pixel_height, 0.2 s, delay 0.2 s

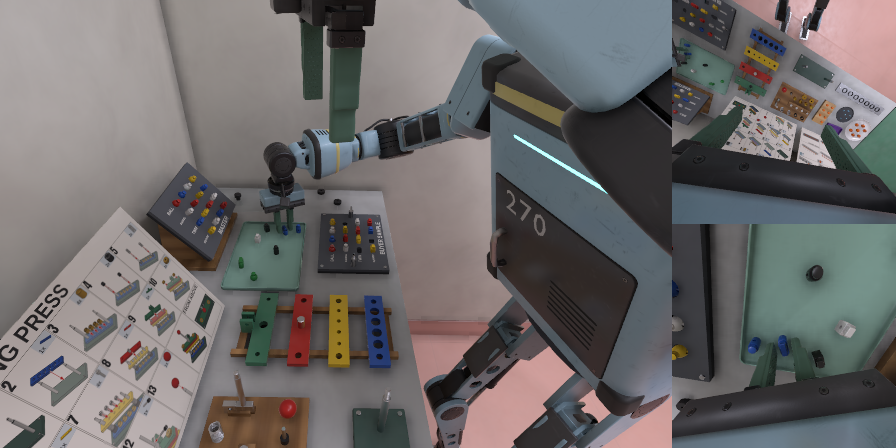R -131 606 830, 0 100 0, -90 0 -43, 22. L -7 109 348, 0 100 0, 25 0 -97, 110. Base. Camera 632, 1 58 81, 100 -2 0

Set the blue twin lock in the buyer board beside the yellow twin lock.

R284226025500500500478 L325104523
